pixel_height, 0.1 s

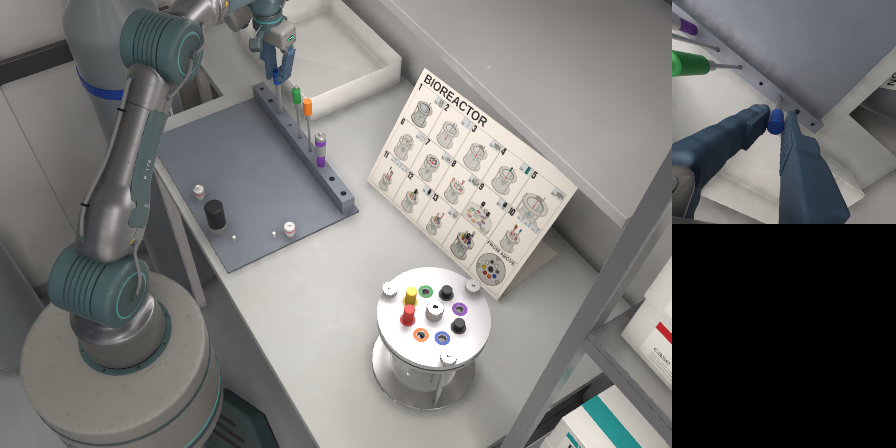R -145 1050 1233, 0 100 -1, -80 1 60, 18. Base. Camera 1223, 0 80 60, 100 0 0

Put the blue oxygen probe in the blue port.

R272070178500500500491 B500500500
